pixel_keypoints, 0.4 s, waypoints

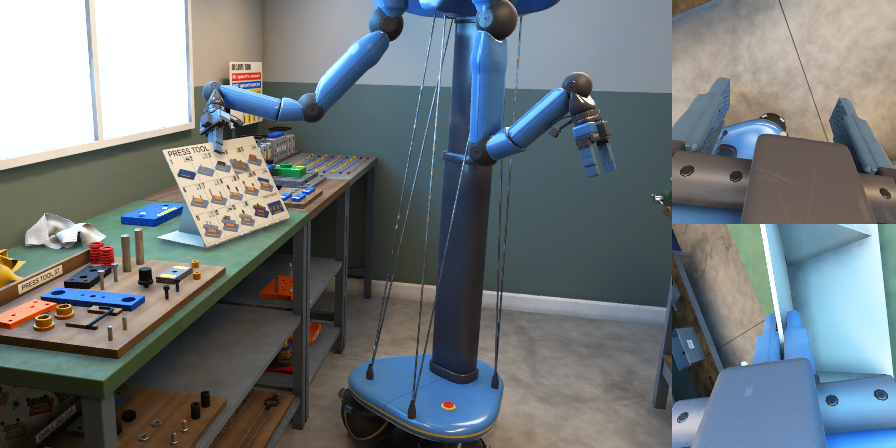R -372 -228 2001, 11 89 -45, -76 36 54, 7. L 683 -140 1661, 27 96 -4, -70 17 -70, 94. Base. Camera 1376, 2 -97 -24

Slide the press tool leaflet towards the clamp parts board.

R411339541403381542401385542 L749351500 B500500500
